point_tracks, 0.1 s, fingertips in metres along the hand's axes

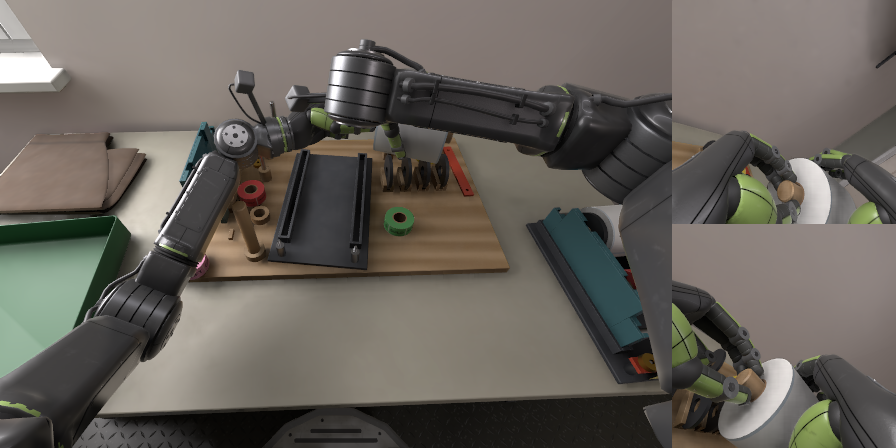R 118 -160 529, 39 38 84, 29 -91 28, 84, tips 15 -2 124, 21 97 125, 4 97 125, -12 98 122, -28 94 107. L 56 -175 541, 96 22 -16, -27 76 -59, 14, tips 15 -32 124, 24 -61 125, 6 -61 125, -10 -43 56, -22 -42 51. Base. Head 0 52. Camera 545, 0 -62 -79
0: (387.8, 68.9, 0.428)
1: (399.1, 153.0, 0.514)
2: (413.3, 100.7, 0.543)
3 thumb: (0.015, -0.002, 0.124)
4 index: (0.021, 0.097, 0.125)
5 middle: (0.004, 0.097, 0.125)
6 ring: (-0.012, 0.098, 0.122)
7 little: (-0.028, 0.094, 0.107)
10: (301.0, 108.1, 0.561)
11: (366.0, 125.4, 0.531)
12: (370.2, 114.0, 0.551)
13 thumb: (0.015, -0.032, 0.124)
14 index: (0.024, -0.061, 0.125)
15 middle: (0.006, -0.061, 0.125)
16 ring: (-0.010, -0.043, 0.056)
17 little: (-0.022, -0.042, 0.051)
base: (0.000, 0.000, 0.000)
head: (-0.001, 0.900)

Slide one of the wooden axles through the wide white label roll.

0: (387.5, 67.9, 0.427)
1: (400.1, 148.4, 0.515)
2: (412.4, 103.4, 0.540)
3 thumb: (0.014, 0.033, 0.122)
4 index: (0.021, 0.083, 0.127)
5 middle: (0.004, 0.087, 0.125)
6 ring: (-0.011, 0.093, 0.123)
7 little: (-0.028, 0.095, 0.108)
10: (303.1, 108.2, 0.559)
11: (369.3, 123.0, 0.534)
12: (371.8, 116.3, 0.546)
13 thumb: (0.018, -0.057, 0.114)
14 index: (0.021, -0.046, 0.119)
15 middle: (0.006, -0.048, 0.119)
17 little: (-0.021, -0.042, 0.051)
